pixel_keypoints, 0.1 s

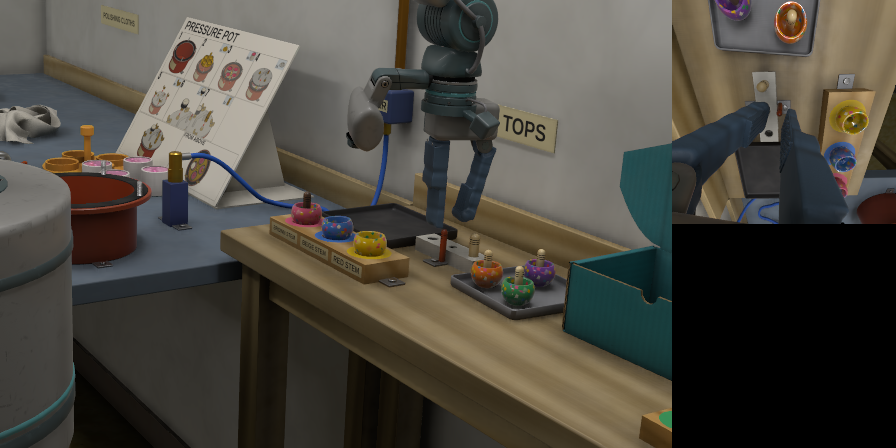R 132 -11 1420, -6 96 28, -96 2 -27, 20. Camera 442, 5 -96 -28

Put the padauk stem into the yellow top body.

R610352501
